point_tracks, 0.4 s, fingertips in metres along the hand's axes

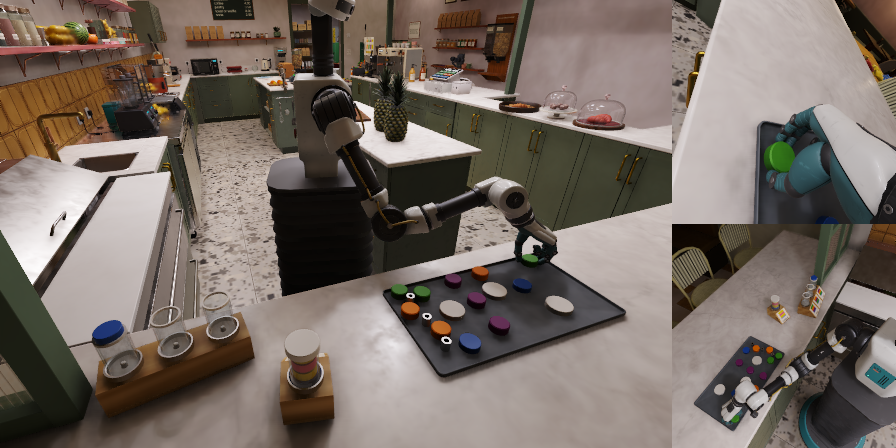R 549 96 952, 3 88 48, 99 3 -11, 38, tips 15 19 125, 24 71 126, 6 72 126, -10 40 66, -21 39 60. Base. Camera 580, -2 -88 -48
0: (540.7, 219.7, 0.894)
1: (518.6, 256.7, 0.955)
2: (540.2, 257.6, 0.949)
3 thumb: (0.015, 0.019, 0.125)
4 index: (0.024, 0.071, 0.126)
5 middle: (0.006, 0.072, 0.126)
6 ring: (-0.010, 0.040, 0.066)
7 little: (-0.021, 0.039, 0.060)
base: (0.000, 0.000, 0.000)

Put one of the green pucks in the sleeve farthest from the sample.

0: (541.2, 218.8, 0.892)
1: (522.3, 256.2, 0.952)
2: (537.5, 256.8, 0.947)
3 thumb: (0.016, 0.036, 0.120)
4 index: (0.023, 0.063, 0.124)
5 middle: (0.006, 0.064, 0.122)
6 ring: (-0.010, 0.040, 0.063)
7 little: (-0.021, 0.039, 0.058)
